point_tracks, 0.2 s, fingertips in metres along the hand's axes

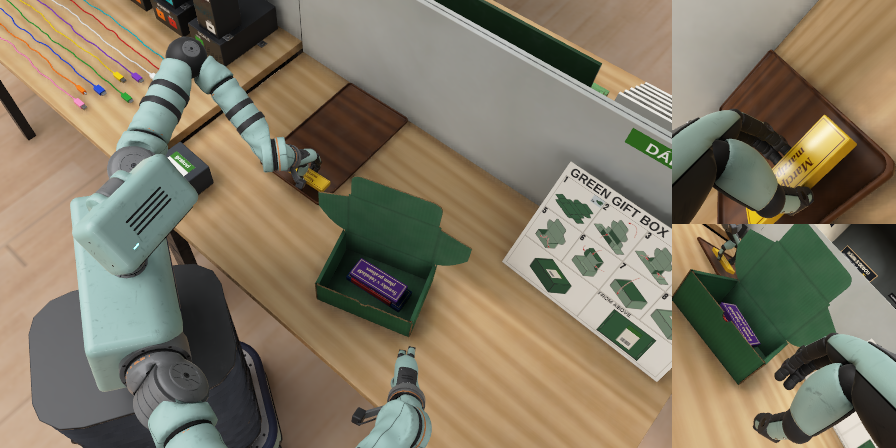R 129 290 1219, 6 29 95, 21 -94 27, 36, tips 13 15 104, 17 63 105, 4 64 105. L -70 -127 1624, 1 52 85, -62 68 -40, 31, tips 13 -17 104, 18 -61 105, 3 -62 105. Base. Camera 1356, -1 -52 -85
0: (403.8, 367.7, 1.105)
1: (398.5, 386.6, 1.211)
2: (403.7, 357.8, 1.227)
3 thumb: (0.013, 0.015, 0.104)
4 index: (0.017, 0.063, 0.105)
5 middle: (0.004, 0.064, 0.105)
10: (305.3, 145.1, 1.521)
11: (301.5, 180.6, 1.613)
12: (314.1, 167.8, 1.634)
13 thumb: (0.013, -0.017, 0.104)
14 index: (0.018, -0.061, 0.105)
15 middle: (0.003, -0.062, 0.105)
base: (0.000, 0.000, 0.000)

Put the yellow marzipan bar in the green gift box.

0: (403.5, 367.9, 1.104)
1: (398.3, 387.0, 1.211)
2: (403.6, 357.8, 1.227)
3 thumb: (0.013, 0.014, 0.104)
5 middle: (0.004, 0.063, 0.104)
10: (300.5, 140.9, 1.477)
11: (297.6, 176.5, 1.570)
12: (307.2, 167.5, 1.585)
13 thumb: (0.014, -0.028, 0.102)
14 index: (0.018, -0.053, 0.103)
15 middle: (0.003, -0.057, 0.104)
